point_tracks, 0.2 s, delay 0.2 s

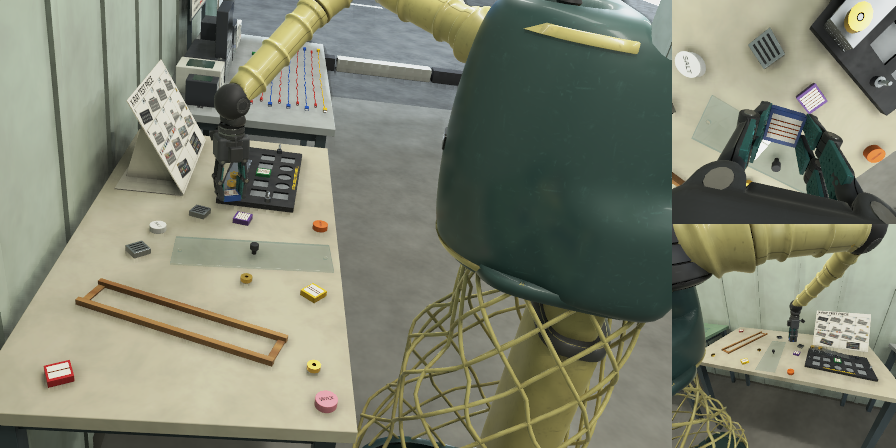R -272 -88 1585, -10 89 45, 90 -11 42, 43. Base. Camera 835, 13 -87 -48
0: (230.3, 144.4, 1.531)
1: (217.3, 189.7, 1.571)
2: (241.1, 187.6, 1.598)
base: (0.000, 0.000, 0.000)

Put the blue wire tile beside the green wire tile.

0: (241.1, 130.8, 1.620)
1: (230.9, 173.6, 1.665)
2: (249.6, 172.8, 1.681)
